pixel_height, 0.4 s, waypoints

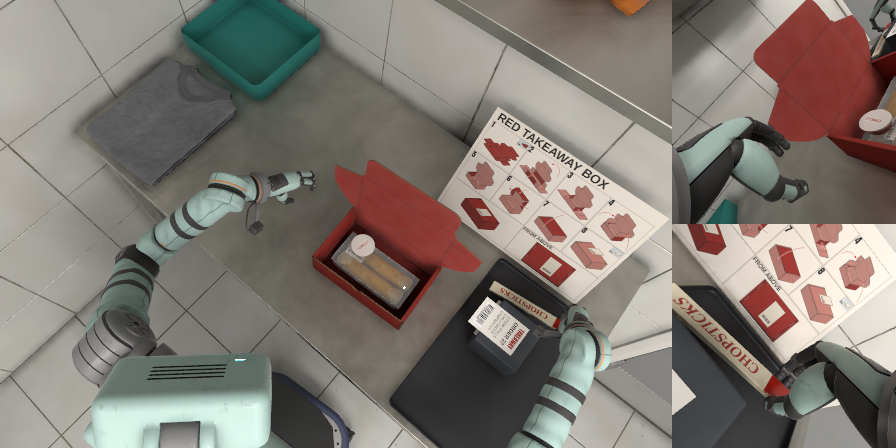R 528 1130 240, 0 100 0, 58 0 81, 21, tips 13 21 105, 17 54 106, 4 55 105. L -70 1005 510, 29 94 17, -81 34 -48, 43, tips 12 -11 104, 18 -67 105, 4 -67 105. Base. Camera 1185, 1 92 40, 100 -1 0

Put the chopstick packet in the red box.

R547317112500500500485t501513497i500490497m500496499 L299192180500500500500t500500500i500500500m500500500 B500500500
